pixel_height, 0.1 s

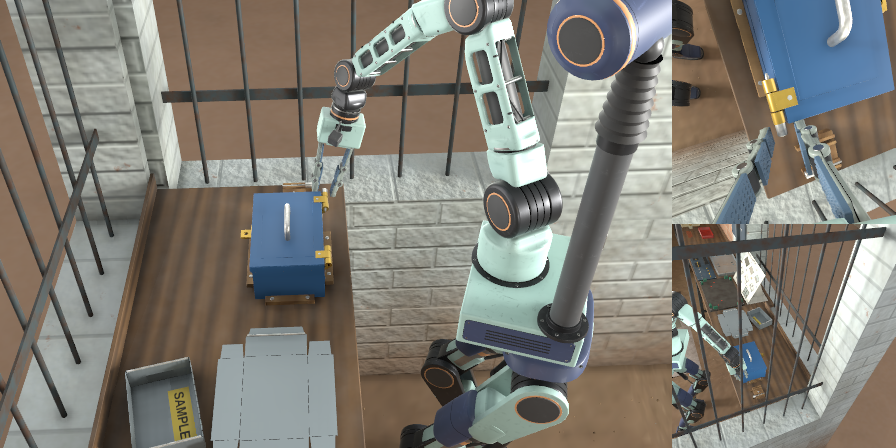R -31 1078 1333, -24 97 -11, -97 -24 -4, 30. Base. Camera 1186, 0 67 74, 100 1 0

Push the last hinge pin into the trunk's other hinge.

R324182109500501500500 B500500500
